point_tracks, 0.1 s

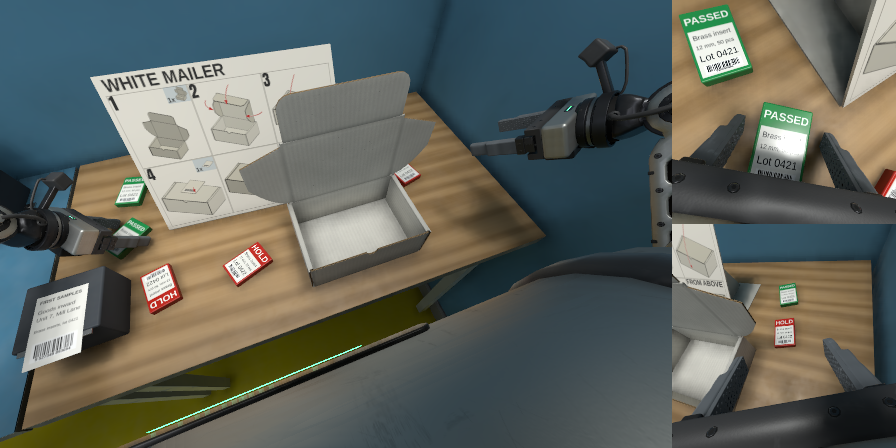R 278 -154 461, -53 -13 84, 74 -56 37, 86. L -452 18 566, 24 6 97, 89 39 -24, 85. Base. Head -20 58. Camera 1307, 0 -53 -85
0: (582.0, 122.8, 0.361)
1: (476.3, 149.4, 0.442)
2: (506.9, 123.1, 0.481)
10: (56.1, 229.0, 0.450)
11: (143.8, 241.1, 0.553)
12: (110.2, 221.9, 0.579)
base: (0.000, 0.000, 0.000)
head: (-0.350, 1.011)

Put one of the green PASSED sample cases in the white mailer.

0: (581.9, 122.8, 0.361)
1: (476.3, 149.4, 0.442)
2: (506.9, 123.1, 0.481)
10: (56.2, 228.4, 0.450)
11: (137.1, 237.2, 0.558)
12: (116.4, 225.4, 0.574)
head: (-0.348, 1.009)
